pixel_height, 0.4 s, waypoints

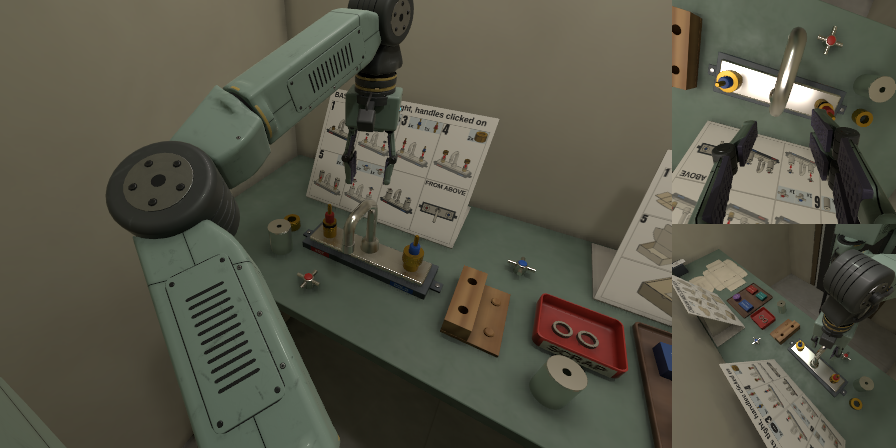R 62 301 514, 1 100 0, -97 1 25, 55. Base. Head 31 40. Camera 523, 0 64 77, 100 0 0

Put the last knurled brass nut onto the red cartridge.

R308188135501463501500 B500500500
